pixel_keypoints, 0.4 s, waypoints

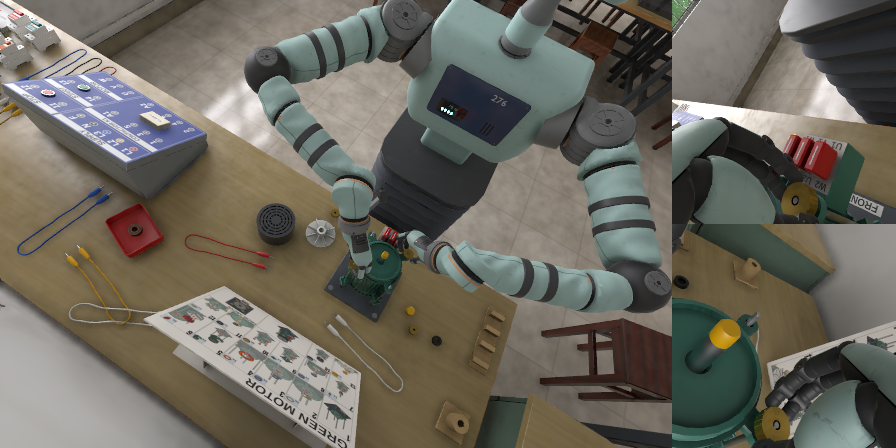R 45 90 736, -16 42 89, 27 89 -37, 22, tips 11 22 104, 20 56 105, 5 56 105. L 173 70 766, -14 44 89, 51 80 -31, 22, tips 13 -21 105, 21 -56 105, 5 -56 105. Base. Camera 1659, 15 -43 -89

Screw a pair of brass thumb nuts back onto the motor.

R531529497509551489527565505t500500500i500499500m500500500 L592511500581546510562538491t501501500i500499500m500499500 B500501500
